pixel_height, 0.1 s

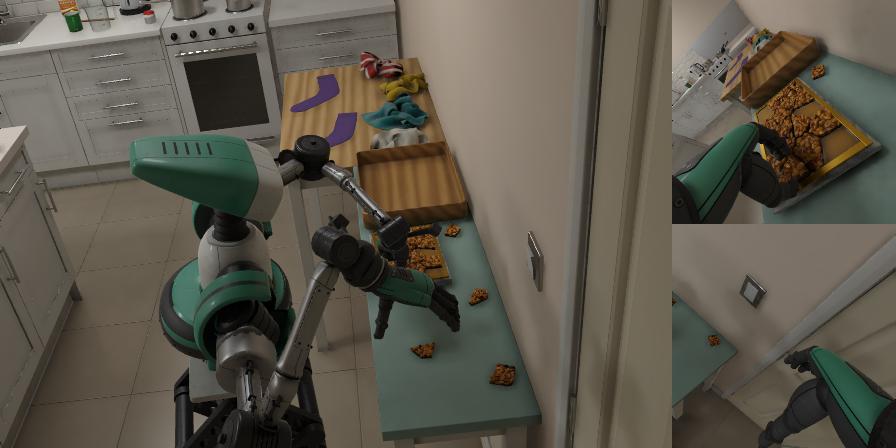R 29 808 919, 3 100 0, 98 -3 17, 96, tips 15 -12 123, 21 106 124, 4 106 125, -13 107 122, -28 104 102. L 28 1181 1565, 1 100 1, 4 1 -100, 35, tips 15 -21 124, 24 -72 126, 6 -71 125, -10 -41 62, -22 -40 56. Base. Camera 1229, -7 54 84, 99 12 0

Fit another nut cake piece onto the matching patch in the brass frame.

R413323421 L400268049500500500506t500504500i500496500m500496500r500500500l500500500 B500500500
